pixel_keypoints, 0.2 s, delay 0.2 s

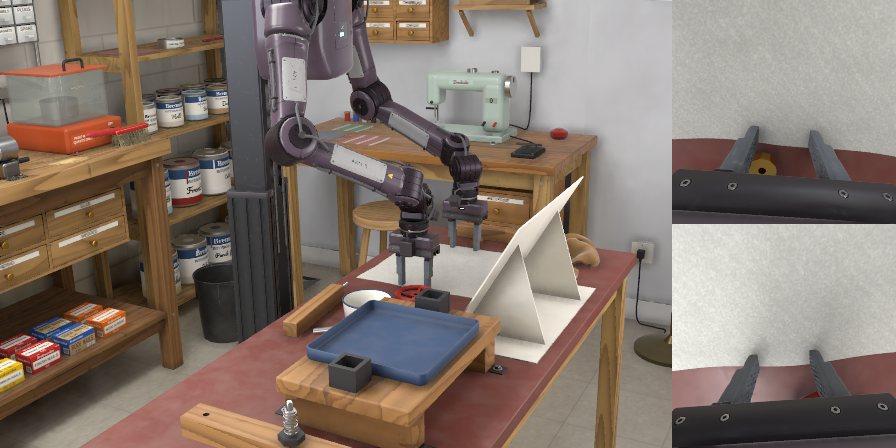R 186 137 2009, 4 95 30, 85 12 -50, 56. L 341 54 2253, 4 95 30, -86 -12 50, 56. Base. Camera 1476, -4 -95 -30

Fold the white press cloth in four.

R577516501563584501592591501 L627467501614529501640535500 B500500500
